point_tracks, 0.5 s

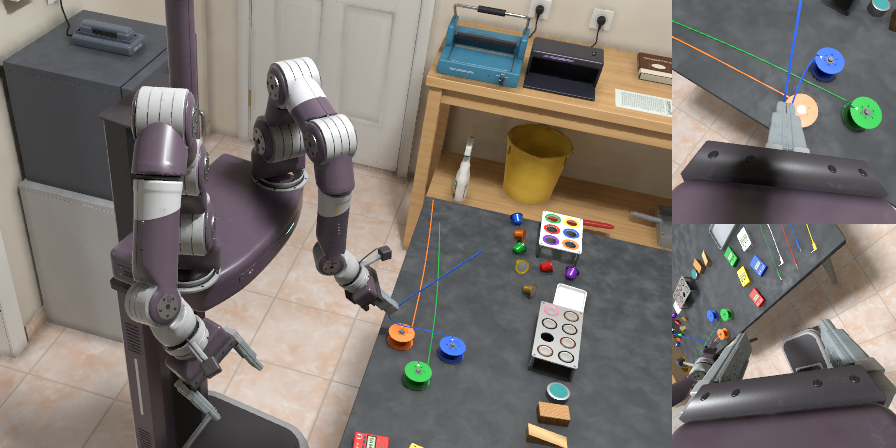R -169 266 1245, 44 68 59, -62 70 -34, 94. L 126 191 1752, 63 54 56, 12 64 -76, 0. Base. Camera 2082, 8 -79 -60
0: (191.4, 343.1, 1.174)
1: (254.8, 359.1, 1.264)
2: (208.2, 413.4, 1.225)
10: (357.7, 279.8, 1.686)
11: (390.4, 309.0, 1.745)
12: (388.9, 302.7, 1.760)
base: (0.000, 0.000, 0.000)

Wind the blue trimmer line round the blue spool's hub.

0: (191.1, 343.2, 1.173)
1: (254.5, 359.2, 1.264)
2: (208.0, 413.4, 1.225)
10: (367.4, 316.2, 1.600)
11: (403.1, 350.4, 1.645)
12: (401.8, 344.0, 1.662)
